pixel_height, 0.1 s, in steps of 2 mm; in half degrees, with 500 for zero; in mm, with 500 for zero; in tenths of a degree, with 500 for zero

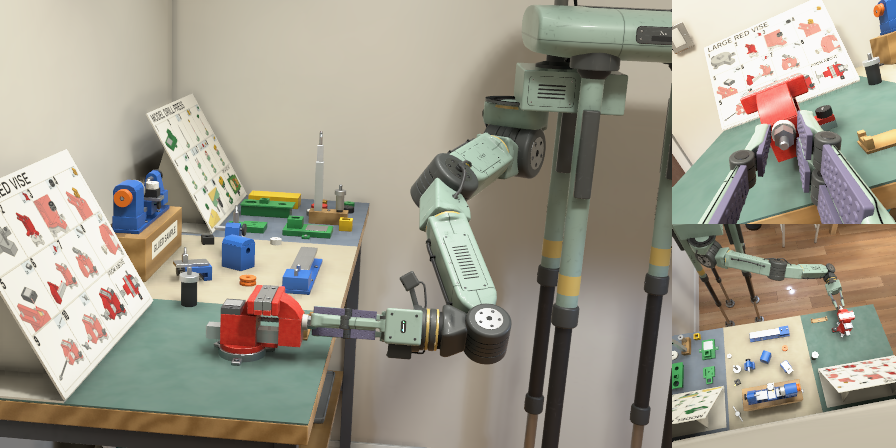R 4 494 1375, -100 -1 8, 7 36 93, 23. Base. Camera 1355, 1 24 97, 100 -4 0

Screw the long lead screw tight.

R323320430500500500503 B500500500
